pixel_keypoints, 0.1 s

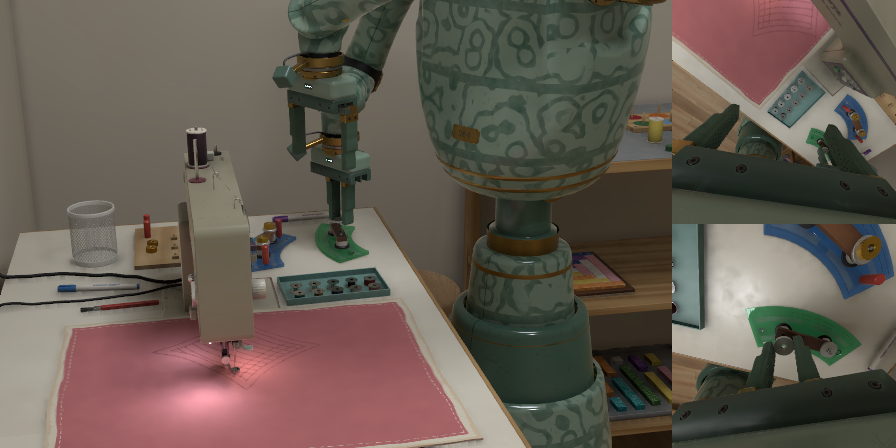R 9 -16 1963, 2 94 34, -65 -24 72, 25. L -19 -107 1662, 2 94 33, -63 -24 74, 110. Base. Camera 696, -2 -94 -33

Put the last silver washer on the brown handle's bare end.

R503392500511492501497484499 L484277500 B500500500
